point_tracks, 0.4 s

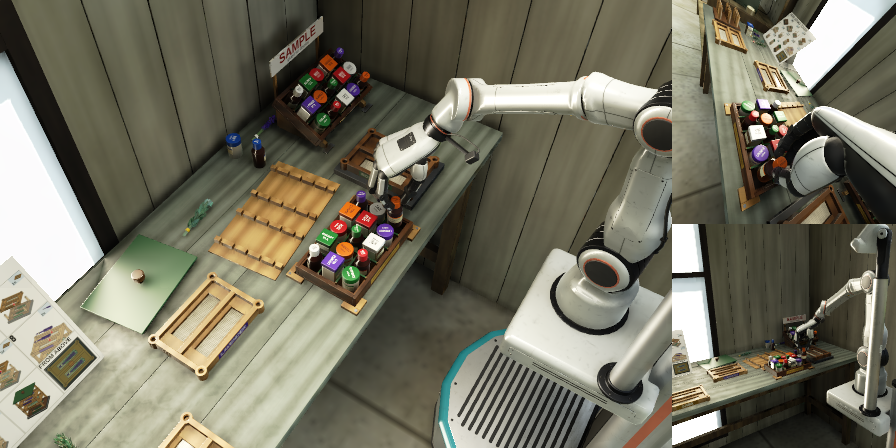R 142 -58 1512, 1 62 78, -98 16 -12, 13, tips 21 50 176, 33 85 178, 8 84 177, -14 60 80, -31 59 73. Base. Camera 1288, -1 -62 -78
0: (399.7, 161.9, 1.418)
1: (402.9, 196.8, 1.514)
2: (389.2, 199.0, 1.510)
3: (0.021, 0.050, 0.176)
4: (0.033, 0.085, 0.178)
5: (0.008, 0.084, 0.177)
6: (-0.014, 0.060, 0.080)
7: (-0.031, 0.059, 0.073)
base: (0.000, 0.000, 0.000)

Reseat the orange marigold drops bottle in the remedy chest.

0: (400.7, 167.8, 1.439)
1: (400.3, 202.7, 1.533)
2: (392.1, 203.9, 1.530)
3: (0.023, 0.065, 0.172)
4: (0.033, 0.078, 0.176)
5: (0.009, 0.077, 0.175)
6: (-0.014, 0.062, 0.079)
7: (-0.030, 0.059, 0.072)
